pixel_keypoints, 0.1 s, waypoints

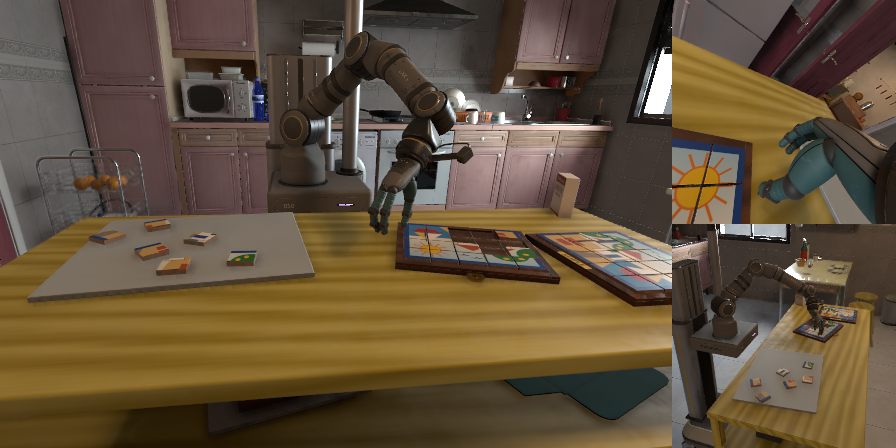R 102 0 633, -5 95 30, -73 17 -67, 50, tips 12 8 105, 18 70 105, 3 71 105. Base. Camera 1095, 2 -94 -33

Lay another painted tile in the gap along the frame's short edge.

R534394516543492508515498527t500499500i500500500m500500500 B500501500
